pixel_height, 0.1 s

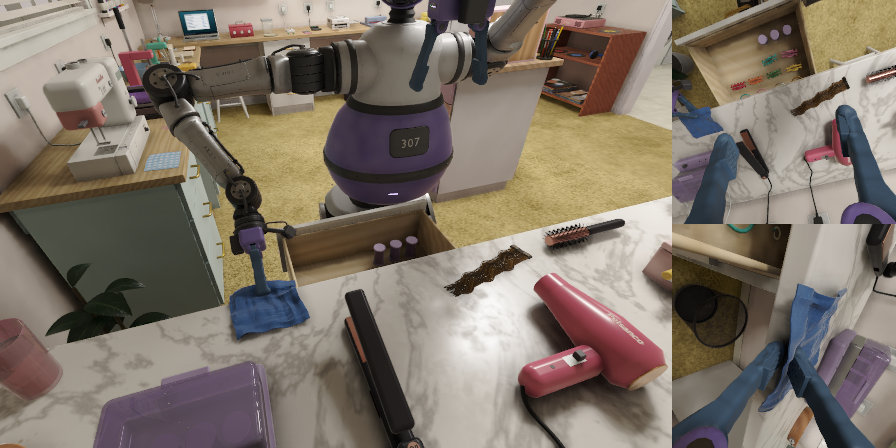R -166 518 458, 23 60 -77, 16 -80 -58, 3. L 183 157 588, 0 100 0, 97 0 23, 100. Camera 694, -2 61 79, 100 3 0

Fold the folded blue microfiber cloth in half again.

R261289178500500500502 L448079537
